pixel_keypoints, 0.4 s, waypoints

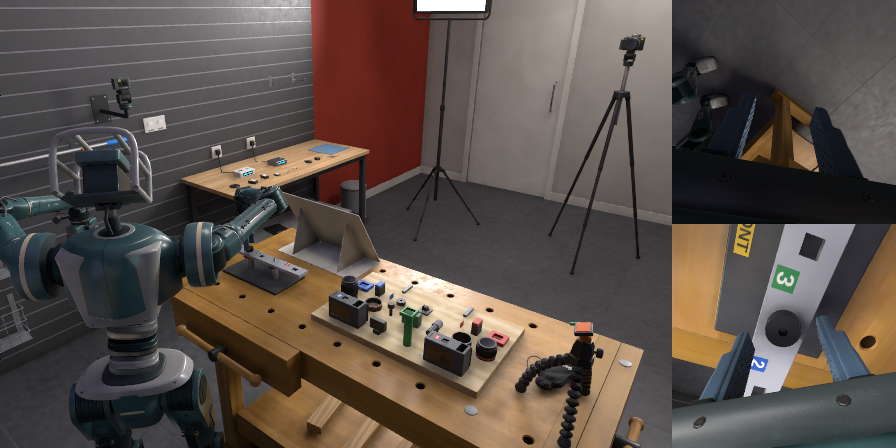R -347 79 1933, 0 91 42, -11 42 -90, 57. L -937 104 1829, 1 92 40, 21 -40 89, 50. Base. Camera 969, -1 -92 -40

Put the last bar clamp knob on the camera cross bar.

R408476459407513461414526458 L246496500 B500500500
